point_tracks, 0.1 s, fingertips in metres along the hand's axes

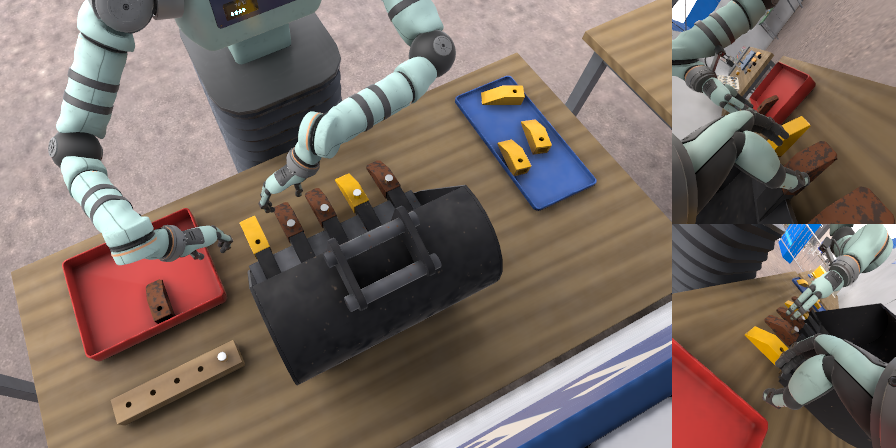R -253 55 1016, 3 44 90, 89 -41 17, 32, tips 13 17 104, 20 61 105, 6 61 105. L -110 -53 1063, 5 46 89, 90 -41 16, 52, tips 13 -7 105, 18 -72 106, 4 -71 106. Base. Camera 1051, -4 -44 -90
0: (193.3, 224.0, 0.908)
1: (198.3, 255.5, 1.011)
2: (222.1, 244.7, 1.020)
3 thumb: (0.013, 0.017, 0.104)
4 index: (0.020, 0.061, 0.105)
5 middle: (0.006, 0.061, 0.105)
10: (273.9, 166.6, 0.957)
11: (298.4, 191.2, 1.069)
12: (267.5, 204.9, 1.058)
13 thumb: (0.013, -0.007, 0.105)
14 index: (0.018, -0.072, 0.106)
15 middle: (0.004, -0.071, 0.106)
base: (0.000, 0.000, 0.000)

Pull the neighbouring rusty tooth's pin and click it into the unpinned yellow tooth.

0: (225.7, 209.8, 0.917)
1: (228.0, 242.1, 1.021)
2: (251.1, 231.6, 1.029)
10: (303.3, 151.1, 0.969)
11: (324.7, 176.5, 1.082)
12: (294.0, 189.9, 1.071)
15 middle: (0.004, -0.072, 0.106)
